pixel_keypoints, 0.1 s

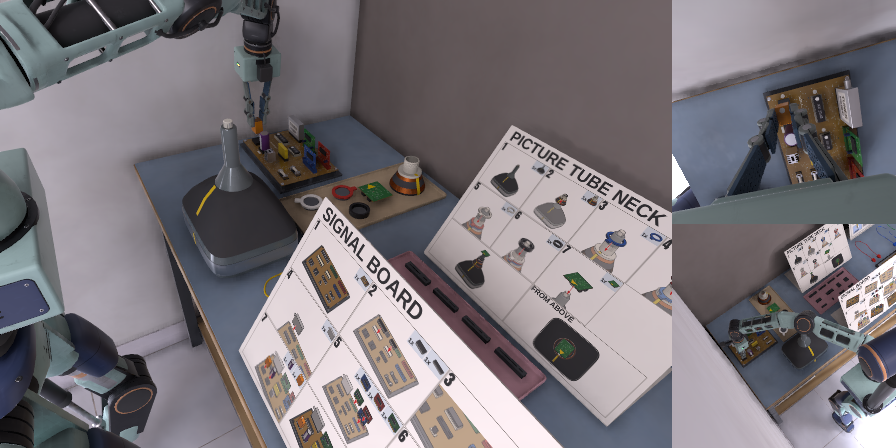R -206 -279 1133, -14 67 72, 85 -29 44, 20. Base. Camera 624, 6 -76 -64

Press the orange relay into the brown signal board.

R421284508415348511426344506 B500500500
